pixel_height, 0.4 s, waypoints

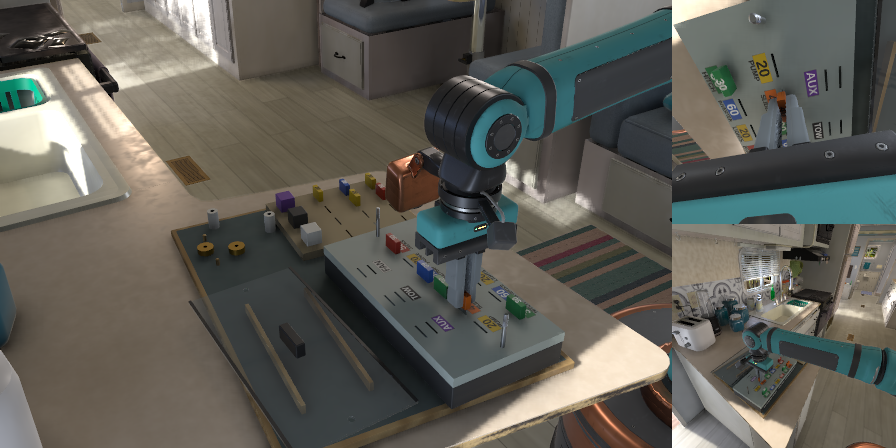R 139 526 707, 0 100 0, -89 0 -47, 7. Camera 608, -1 51 86, 100 3 0

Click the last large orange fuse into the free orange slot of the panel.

R460306061500500500493
